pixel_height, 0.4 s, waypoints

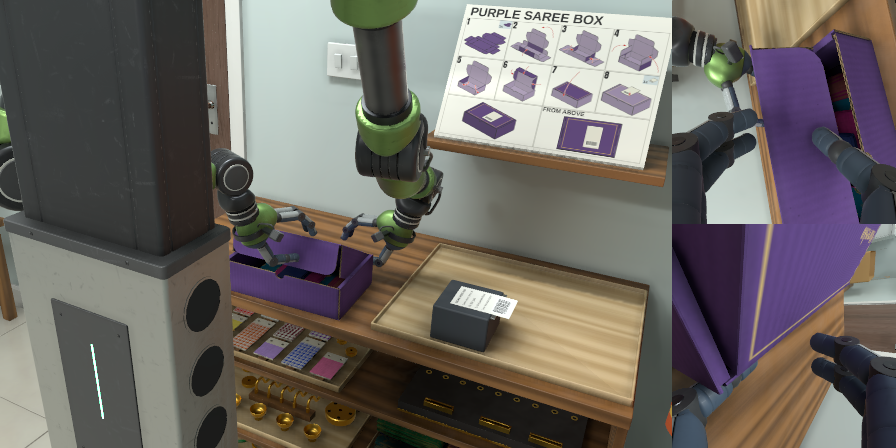R 61 638 1313, -72 57 40, -47 -82 33, 44, tips 0 -31 145, 12 30 147, -12 30 147. L -59 563 1172, 71 53 47, -44 85 -29, 46, tips 0 33 146, 12 -30 147, -12 -31 147. Base. Camera 715, 1 41 91, 100 -3 0

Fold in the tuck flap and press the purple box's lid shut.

R355245078500499500501t500500500i500500500m500500500 L300257118494500510501t500501500i500500500m500500500 B500501500
